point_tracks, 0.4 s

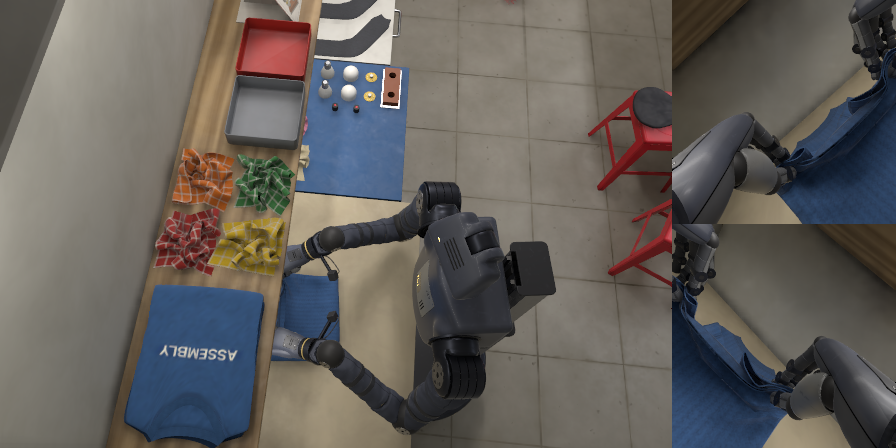R -171 159 1711, -37 47 80, -88 11 -47, 0, tips 15 36 125, 23 50 126, 5 51 126, -13 47 122, -27 49 110. L -173 333 1637, -36 25 90, 88 42 24, 0, tips 14 -38 125, 18 -52 126, 5 -51 125, -13 -48 122, -28 -49 110. Base. Camera 1784, 1 -39 -92
0: (290.5, 258.7, 1.615)
1: (281.5, 274.8, 1.716)
2: (275.3, 275.8, 1.706)
3: (0.015, 0.036, 0.125)
4: (0.023, 0.050, 0.126)
5: (0.005, 0.051, 0.126)
6: (-0.013, 0.047, 0.122)
7: (-0.027, 0.049, 0.110)
10: (287.4, 334.8, 1.529)
11: (278.6, 339.1, 1.639)
12: (272.3, 336.6, 1.634)
13: (0.014, -0.038, 0.125)
14: (0.018, -0.052, 0.126)
15: (0.005, -0.051, 0.125)
16: (-0.013, -0.048, 0.122)
17: (-0.028, -0.049, 0.110)
base: (0.000, 0.000, 0.000)

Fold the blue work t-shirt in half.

0: (291.3, 258.5, 1.614)
1: (282.1, 274.7, 1.715)
2: (275.9, 275.7, 1.705)
3: (0.018, 0.063, 0.114)
4: (0.020, 0.036, 0.120)
5: (0.005, 0.044, 0.122)
10: (288.2, 334.7, 1.528)
11: (279.2, 339.1, 1.638)
12: (273.0, 336.5, 1.633)
13: (0.017, -0.062, 0.115)
14: (0.019, -0.037, 0.120)
15: (0.005, -0.044, 0.122)
16: (-0.013, -0.047, 0.122)
17: (-0.028, -0.050, 0.110)
base: (0.001, 0.000, 0.000)
